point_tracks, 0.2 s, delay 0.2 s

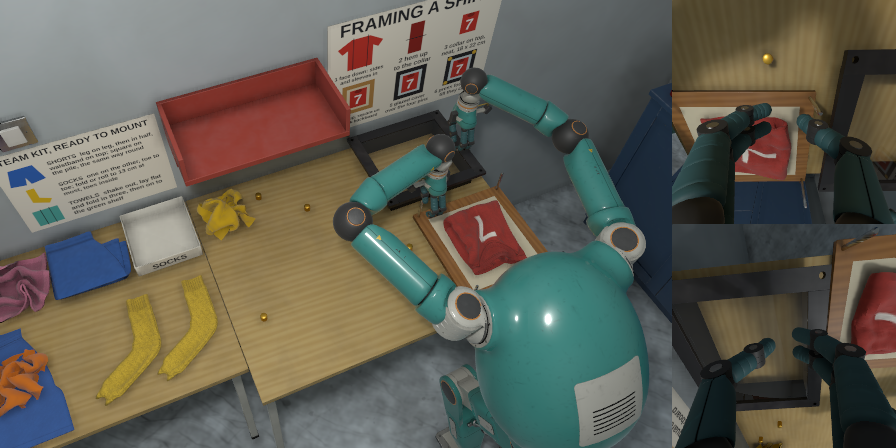R 364 -245 1832, -4 60 80, 37 75 -55, 18, tips 0 -18 145, 12 17 147, -12 17 147. L 261 -52 1706, 0 58 82, -35 -76 54, 28, tips 0 23 146, 12 -22 147, -12 -22 147. Base. Camera 1491, 1 -59 -81
0: (464.2, 111.7, 1.736)
1: (453.0, 137.2, 1.842)
2: (459.1, 145.8, 1.821)
3: (0.000, -0.018, 0.145)
4: (0.012, 0.017, 0.147)
5: (-0.012, 0.017, 0.147)
10: (433.7, 177.0, 1.608)
11: (424.5, 198.1, 1.719)
12: (431.8, 210.8, 1.693)
13: (0.000, 0.023, 0.146)
14: (0.012, -0.022, 0.147)
15: (-0.012, -0.022, 0.147)
base: (0.000, 0.000, 0.000)

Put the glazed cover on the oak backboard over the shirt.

0: (467.7, 110.0, 1.740)
1: (455.2, 135.3, 1.847)
2: (460.4, 145.1, 1.823)
3: (0.000, -0.021, 0.145)
4: (0.012, 0.019, 0.147)
5: (-0.012, 0.020, 0.147)
10: (425.0, 178.7, 1.605)
11: (418.7, 197.6, 1.719)
12: (424.2, 212.0, 1.691)
13: (0.000, 0.025, 0.146)
14: (0.012, -0.023, 0.147)
15: (-0.012, -0.023, 0.147)
